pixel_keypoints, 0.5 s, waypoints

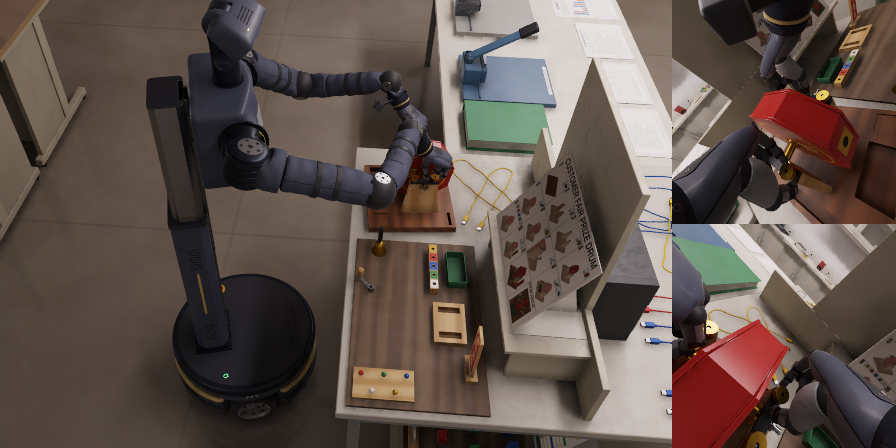R 307 -147 2020, -2 70 71, 99 -10 13, 16, tips 14 25 124, 15 67 126, 6 45 63, -10 42 56, -22 42 51. L 242 -255 2120, -3 69 73, -83 -42 36, 17, tips 14 -25 125, 15 -67 126, 7 -45 63, -10 -43 56, -21 -42 51. Base. Camera 1535, 2 -69 -73

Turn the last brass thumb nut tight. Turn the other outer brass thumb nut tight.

R603383500595434494601421505t500500500i500501500m500499506r500498508l501497507 L577338501566383495579380506t500500500i500499500m500501509r500504507l500502505 B500500500
